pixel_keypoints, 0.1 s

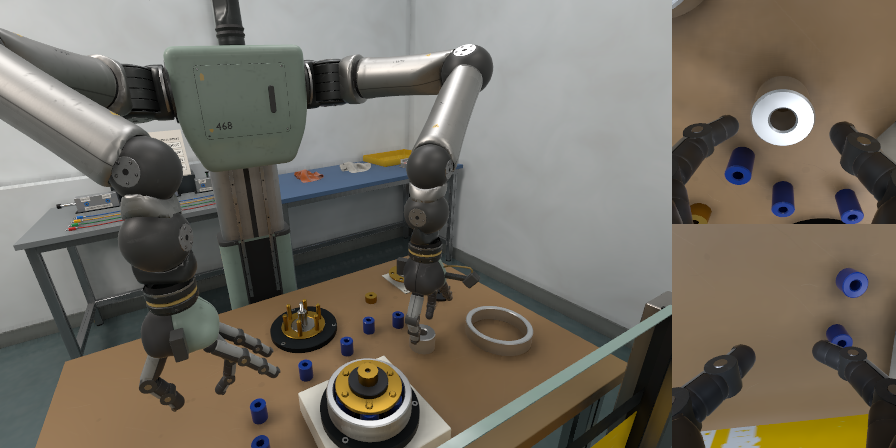R -192 235 480, 7 93 35, 92 -19 33, 40, tips 0 -30 145, 23 103 129, 0 28 147, -23 103 129. L 173 197 681, 6 94 35, -54 32 -78, 64, tips 0 42 145, 23 -101 130, 0 -40 147, -23 -101 130. Base. Camera 494, -6 -93 -36

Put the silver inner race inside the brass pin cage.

R344641500342758501383737498t500500500i500500500m500500499r500500500 L587574510579669516591638503t500493500i500498499m500507500r500498499 B500500500
